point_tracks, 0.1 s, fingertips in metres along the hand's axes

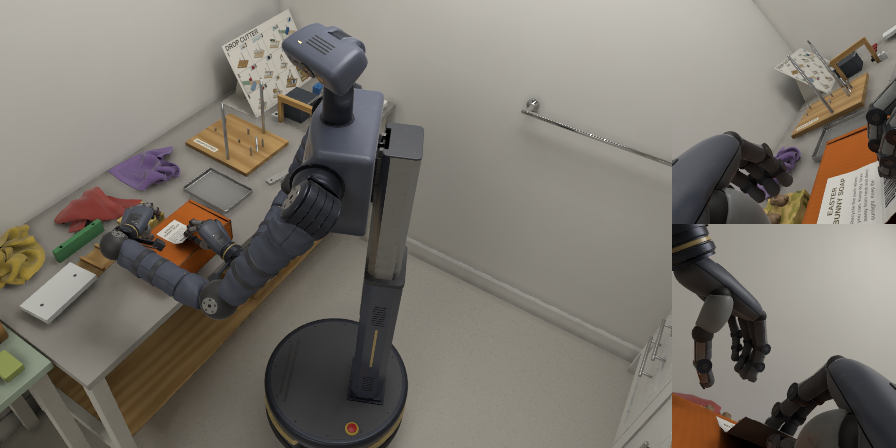R -425 32 1647, -75 -1 66, -30 -89 -34, 0, tips 14 40 124, 23 52 125, 6 55 125, -10 43 56, -22 41 51. L -524 7 1627, 0 26 96, -11 96 -26, 44, tips 15 -17 125, 21 -76 125, 4 -76 125, -13 -77 122, -27 -79 109. Base. Camera 1312, 4 -71 -70
0: (214.1, 234.6, 1.568)
1: (190.4, 236.9, 1.651)
2: (187.8, 230.8, 1.644)
3 thumb: (0.014, 0.040, 0.124)
4 index: (0.023, 0.052, 0.125)
5 middle: (0.006, 0.055, 0.125)
6 ring: (-0.010, 0.043, 0.056)
7 little: (-0.022, 0.041, 0.051)
10: (138.4, 213.6, 1.511)
11: (150.4, 236.1, 1.618)
12: (154.6, 214.7, 1.635)
13 thumb: (0.015, -0.017, 0.125)
14 index: (0.021, -0.076, 0.125)
15 middle: (0.004, -0.076, 0.125)
16 ring: (-0.013, -0.077, 0.122)
17 little: (-0.027, -0.079, 0.109)
base: (0.000, 0.000, 0.000)

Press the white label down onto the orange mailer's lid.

0: (213.2, 233.7, 1.566)
1: (190.2, 237.4, 1.651)
2: (186.4, 228.6, 1.641)
3 thumb: (0.014, 0.033, 0.124)
4 index: (0.023, 0.060, 0.125)
5 middle: (0.006, 0.062, 0.125)
7 little: (-0.021, 0.041, 0.051)
10: (149.1, 207.1, 1.545)
11: (160.5, 229.5, 1.652)
12: (164.4, 208.5, 1.669)
14 index: (0.021, -0.077, 0.125)
17 little: (-0.028, -0.079, 0.110)
